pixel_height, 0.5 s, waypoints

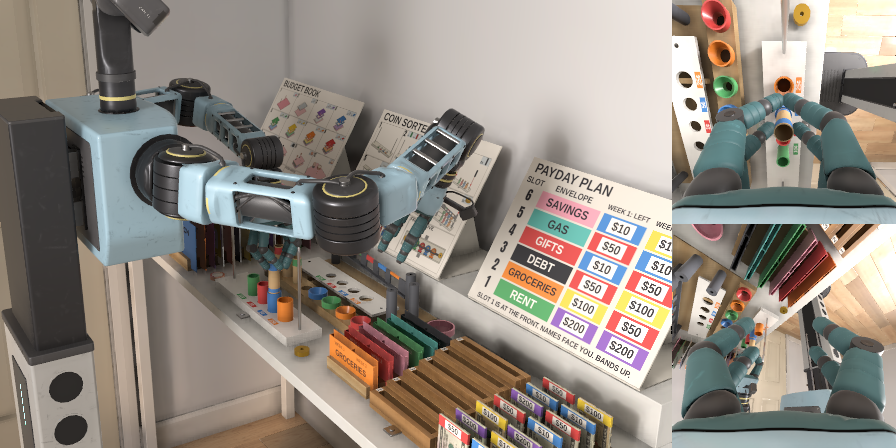R 110 537 1414, -40 91 13, -32 0 -95, 60, tips 19 -38 131, 19 38 131, -19 38 131, -19 -38 131. L -116 657 1616, 14 97 -22, -85 0 -52, 0, tips 19 6 131, 19 -8 130, -19 -17 131, -19 17 131. Base. Camera 788, 0 34 94, 100 0 0

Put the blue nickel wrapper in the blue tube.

R397242252500500500501t500499500i500500500m500500500r500499500 L277281088500500499500t500499499i500503498m500506498r500494498 B500500500
